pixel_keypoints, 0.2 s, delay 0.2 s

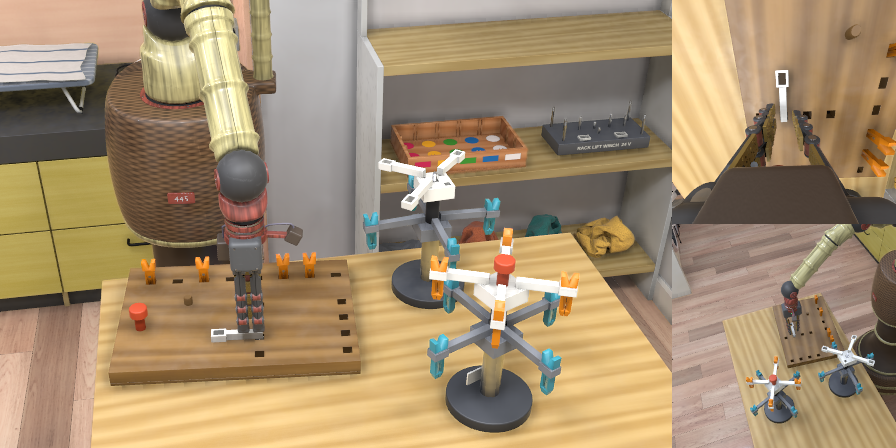R -148 158 1575, 0 84 54, -7 -54 84, 27. Camera 1059, 0 -84 -54

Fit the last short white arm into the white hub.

R412555503415652502416627502
